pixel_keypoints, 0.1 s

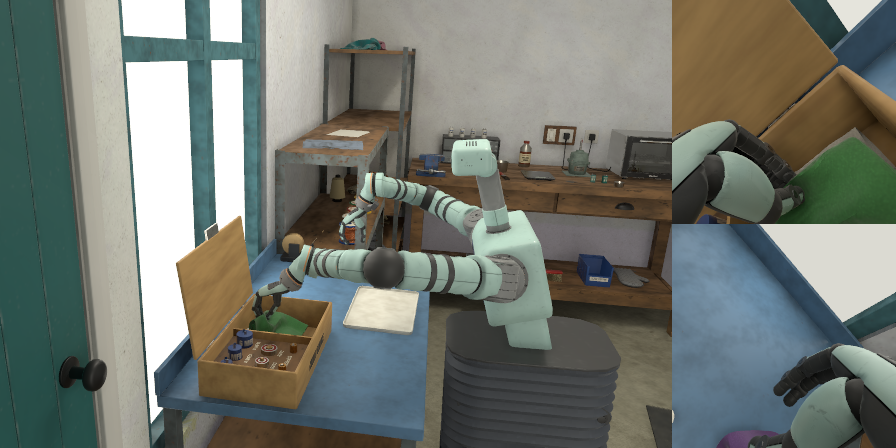R 62 55 1959, 18 95 25, -97 13 21, 39, tips 13 14 104, 18 65 105, 4 65 106. L -187 247 1570, -14 95 28, 99 14 5, 0, tips 13 -36 103, 16 -48 105, 4 -47 104. Base. Camera 758, 3 -96 -28

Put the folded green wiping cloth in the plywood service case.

R511472500527521499508525500t500500500i500500500m500500500 L435583504430644504423643504t502482491i501514495m500506497 B500500500
